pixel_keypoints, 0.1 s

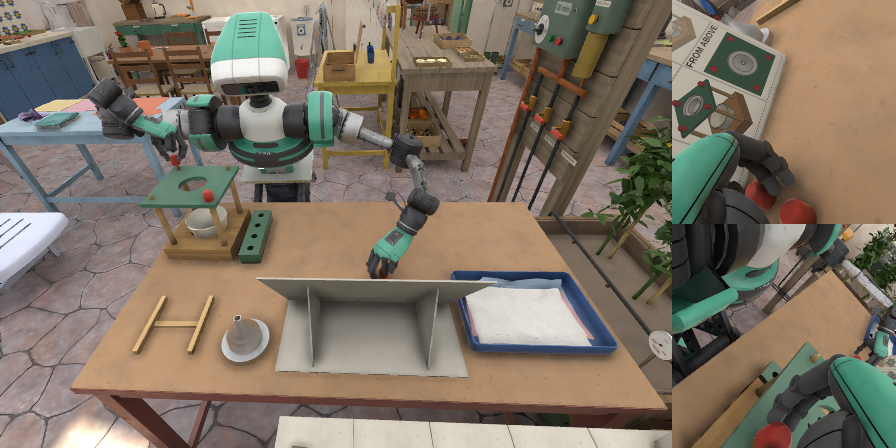R -495 -206 966, 4 80 60, 99 -13 11, 18, tips 16 28 124, 24 60 125, 7 62 125, -10 43 56, -22 42 51. L 133 128 892, 2 80 60, 83 -35 44, 44, tips 15 -17 124, 23 -76 125, 6 -76 125, -10 -40 66, -21 -39 60. Base. Camera 696, -3 -77 -63

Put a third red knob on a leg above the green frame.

R324340502335399502343398501t503522493i498488496m499490495r500499500l501499500 L549519505553562502538575506t500500500i500500500m500500500r500500499l500500500 B500500500
